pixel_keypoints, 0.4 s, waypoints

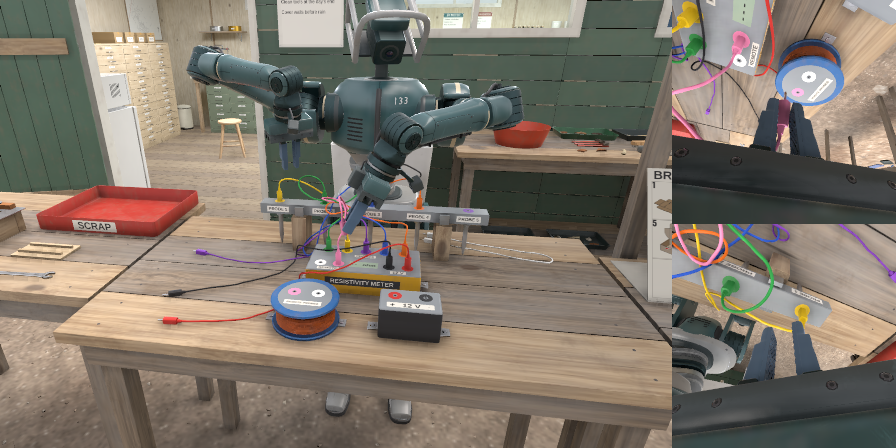R -117 -155 1099, -1 82 57, -90 24 -37, 19. L 26 2 865, -46 81 36, 0 40 -91, 14. Base. Camera 539, 0 -92 -40

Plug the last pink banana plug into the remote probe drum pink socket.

R452342500461406501447411500 L514458496481533494481526480 B500500500
